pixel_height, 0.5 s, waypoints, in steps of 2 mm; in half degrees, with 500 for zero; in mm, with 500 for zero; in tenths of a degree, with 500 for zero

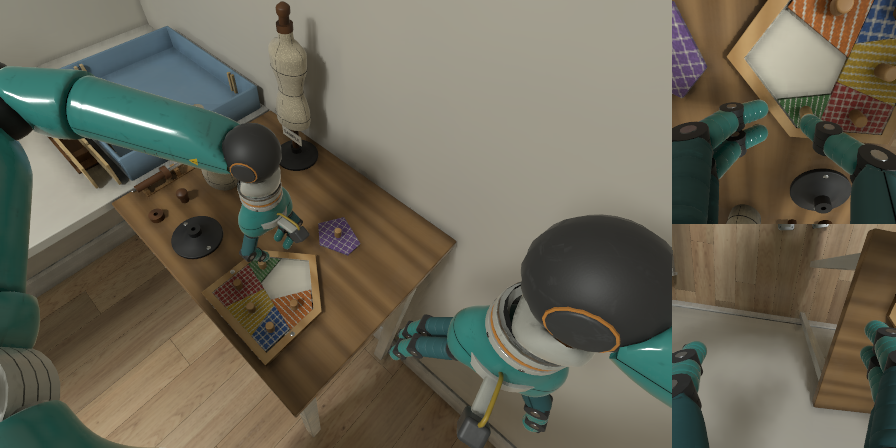R 143 412 88, 0 100 0, -85 0 53, 126, tips 0 -75 146, 12 74 147, -12 74 147. L -102 554 338, -2 100 4, -67 2 -74, 26, tips 0 22 146, 12 -21 146, -12 -21 147. Base. Camera 1418, 1 82 57, 100 -2 0

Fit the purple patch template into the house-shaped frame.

R463378503 L317227432498386498501t500500500i500499500m500500500
